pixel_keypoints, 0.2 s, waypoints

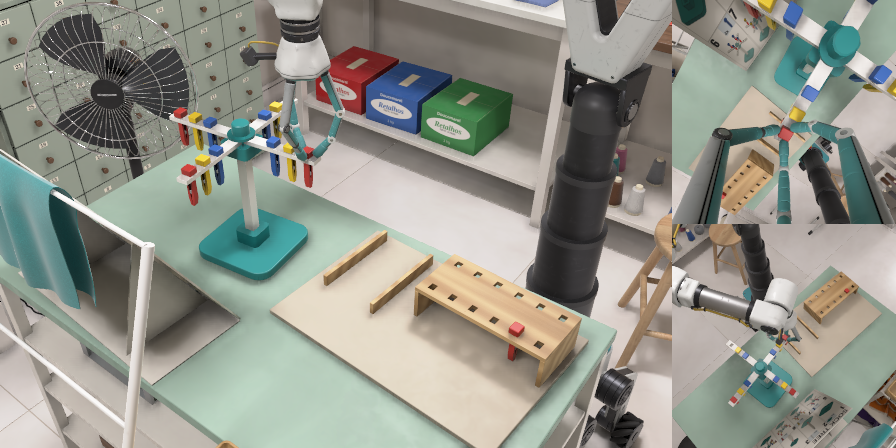R -48 -123 1213, 2 79 61, 53 -53 66, 18, tips 0 -13 199, 16 9 199, -13 7 199. Base. Camera 907, -2 -79 -61

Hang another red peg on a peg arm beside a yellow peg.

R467289497463395496478378499t500498500i501501500m499501500 B500500500
